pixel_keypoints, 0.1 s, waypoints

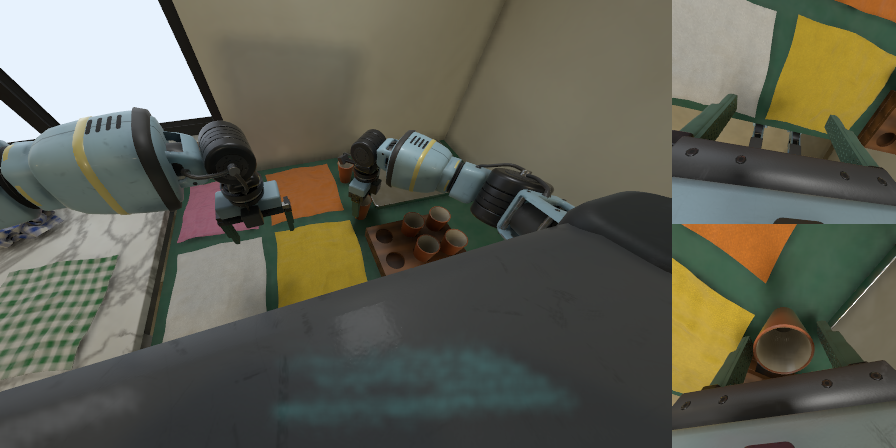R 84 -65 721, 1 59 81, 50 -70 50, 78. L -161 16 502, 0 58 81, 96 -24 17, 110. Base. Camera 607, 0 -58 -81

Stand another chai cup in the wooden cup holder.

R528427503518485503531455503 L410454500
